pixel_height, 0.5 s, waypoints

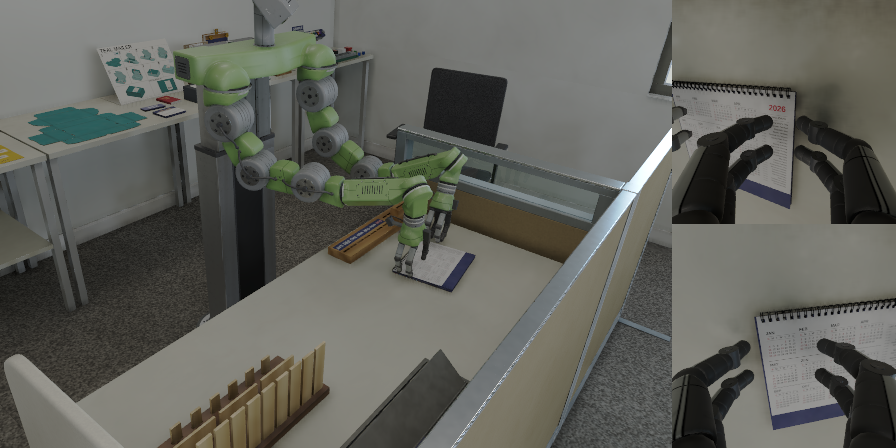R 263 897 1400, 8 99 11, 55 -14 83, 70, tips 18 -43 147, 18 43 147, -18 43 147, -18 -43 147. L 361 904 1572, -16 94 -30, 48 34 81, 24, tips 18 20 147, 18 -20 146, -18 -20 147, -18 20 147. Base. Camera 939, 2 48 88, 100 -4 0

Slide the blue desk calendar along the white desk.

R410267020502493496499t500500500i500500500m500500500r500500500 L433240019500499500501t500500500i500500500m500500500r500500500 B500500500
